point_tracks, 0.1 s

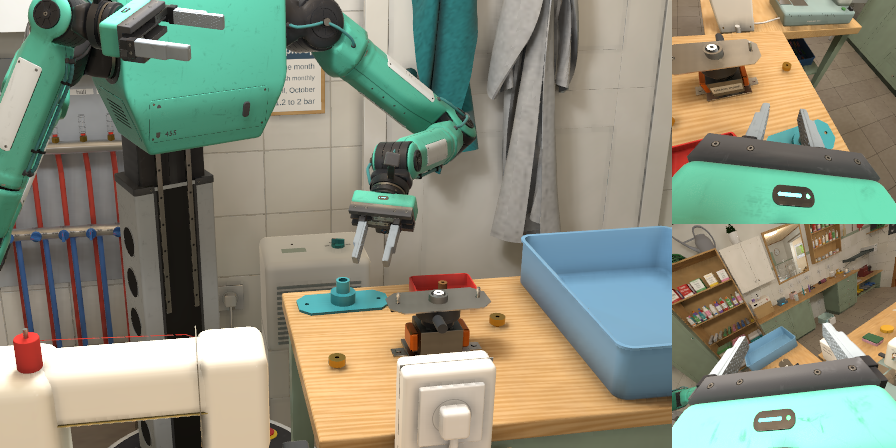R -186 -255 1268, 96 16 -22, -27 51 -82, 110. L 60 55 1578, -24 81 -53, -96 -10 27, 42. Base. Camera 733, 0 -93 -37
0: (117.7, 25.0, 1.294)
1: (216.1, 19.4, 1.321)
2: (178.8, 52.4, 1.215)
10: (385.6, 198.9, 1.642)
11: (353.1, 253.5, 1.587)
12: (388.5, 257.6, 1.570)
base: (0.000, 0.000, 0.000)

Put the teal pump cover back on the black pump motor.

0: (117.6, 24.8, 1.294)
1: (216.0, 19.3, 1.321)
2: (178.6, 52.3, 1.215)
10: (365.9, 200.2, 1.679)
11: (335.9, 253.8, 1.620)
12: (370.8, 257.3, 1.606)
